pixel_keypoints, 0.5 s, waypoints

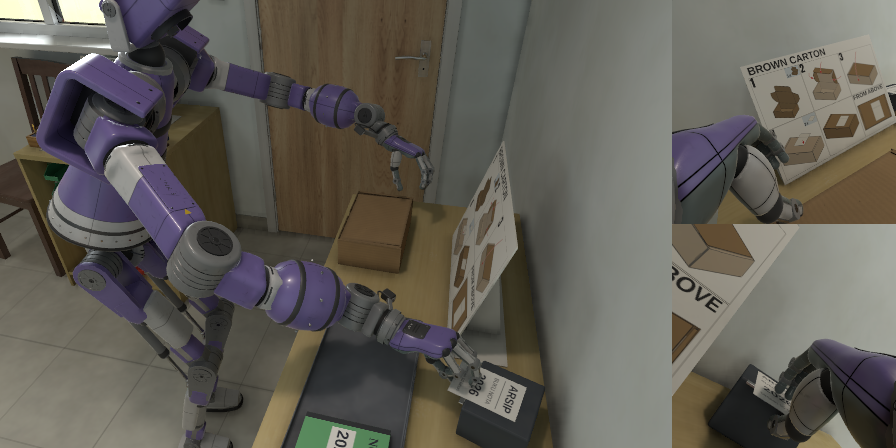R 222 267 829, 57 81 13, 62 -33 -71, 26, tips 15 25 124, 23 66 125, 6 66 125, -10 41 66. L 199 -103 1253, 11 98 15, -88 3 48, 47, tips 15 -16 124, 21 -78 125, 4 -79 125, -12 -79 121. Base. Camera 774, 0 -82 -57

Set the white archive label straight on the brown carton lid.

R591643493622725487635723501t500508500i500490500m500490500r500500500 L569373500561442502588439499t500501500i500500500m500500500r500500500 B500500500
